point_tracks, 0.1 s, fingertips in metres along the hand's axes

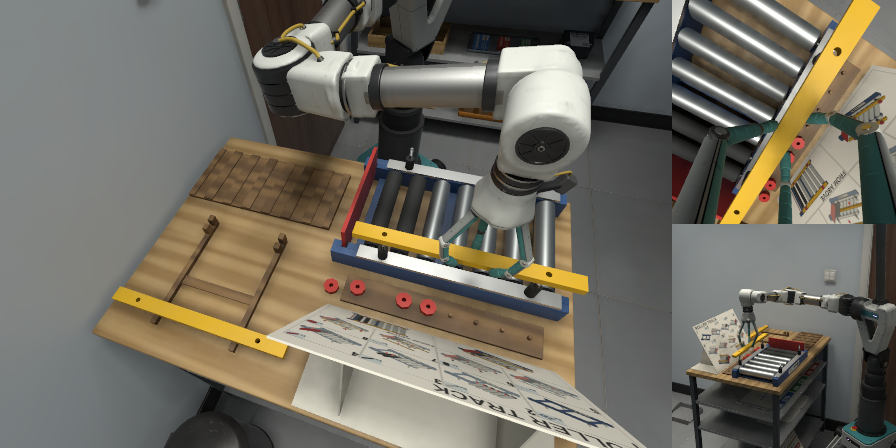R 238 54 608, 8 55 83, -32 81 -50, 48, tips 0 -15 202, 33 20 200, -31 21 199. Base. Camera 683, -7 -57 -82
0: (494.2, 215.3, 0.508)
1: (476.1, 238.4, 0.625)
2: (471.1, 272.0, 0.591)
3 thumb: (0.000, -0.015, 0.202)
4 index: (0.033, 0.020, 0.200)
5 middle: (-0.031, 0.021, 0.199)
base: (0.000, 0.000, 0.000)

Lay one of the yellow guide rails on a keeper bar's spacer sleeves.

0: (491.4, 219.5, 0.518)
1: (474.0, 244.5, 0.631)
2: (470.0, 270.5, 0.605)
3 thumb: (0.000, 0.003, 0.196)
4 index: (0.026, 0.008, 0.198)
5 middle: (-0.025, 0.008, 0.197)
